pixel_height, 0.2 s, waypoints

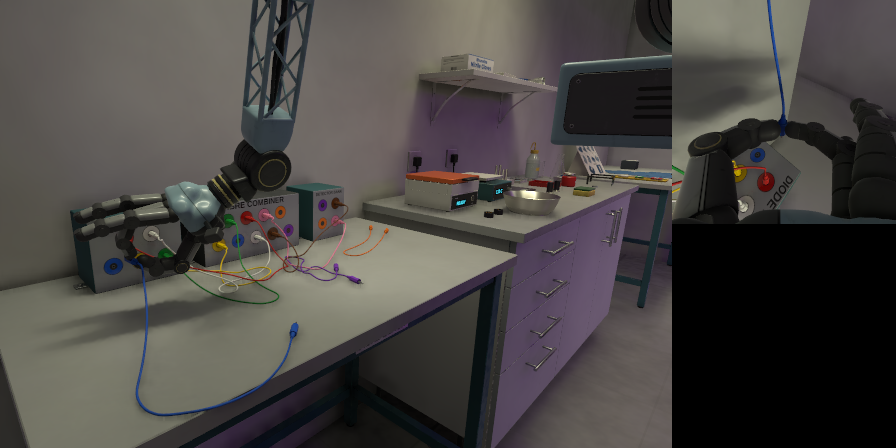R -343 226 653, -76 57 -30, -40 -79 -47, 4, tips 0 -16 158, 30 95 177, 0 11 161, -30 95 176. Camera 330, 0 24 97, 100 -2 0

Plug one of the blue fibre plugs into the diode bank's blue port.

R130270069499512502496t500521484i500500500m500468474r500500500
